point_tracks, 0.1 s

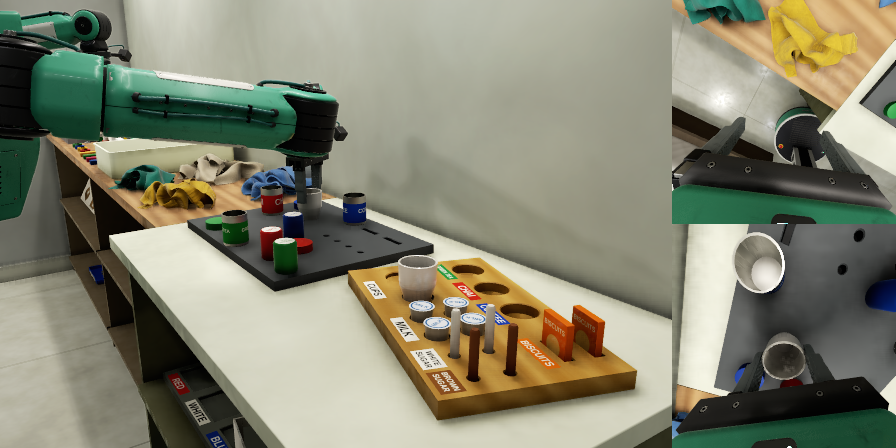R -60 -66 1329, 3 96 28, -46 26 -85, 57. L -561 -258 1427, 2 96 28, 79 15 -60, 110. Base. Camera 378, -2 -96 -28
0: (306.2, 140.4, 1.296)
1: (316.6, 190.1, 1.362)
2: (299.6, 197.5, 1.297)
10: (95.7, 64.8, 1.394)
11: (117.7, 117.5, 1.389)
12: (87.9, 115.0, 1.466)
base: (0.000, 0.000, 0.000)

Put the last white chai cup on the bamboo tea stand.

0: (306.1, 135.0, 1.291)
1: (316.2, 185.3, 1.356)
2: (299.9, 192.2, 1.293)
10: (95.6, 64.8, 1.394)
11: (117.6, 117.5, 1.389)
12: (87.8, 115.0, 1.466)
